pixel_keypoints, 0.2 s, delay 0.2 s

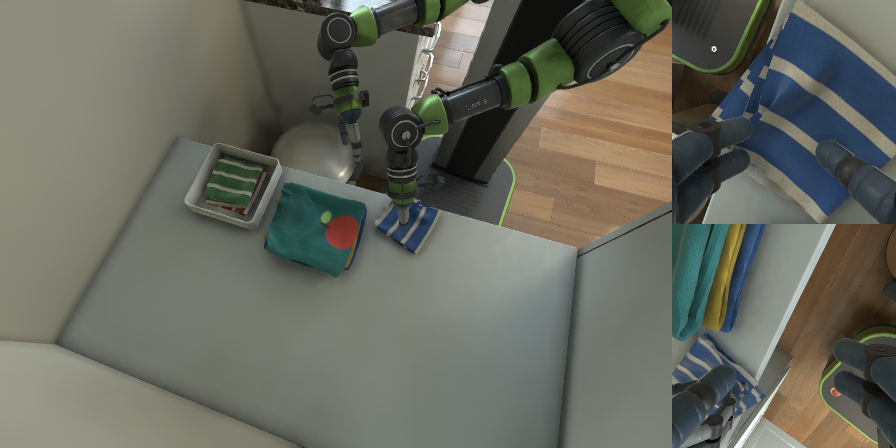R 40 -183 849, 12 68 72, -18 -70 69, 63, tips 0 -40 146, 12 40 147, -12 40 147. L 164 -42 856, 20 32 93, -4 95 -32, 41, tips 0 29 145, 12 -29 146, -12 -29 146. Base. Camera 831, -5 -37 -93

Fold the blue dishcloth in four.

R511315500519400497512370503t500500500i500500500m500500500 L565441497564485501565463494t500484495i500512498m500512498 B500500500
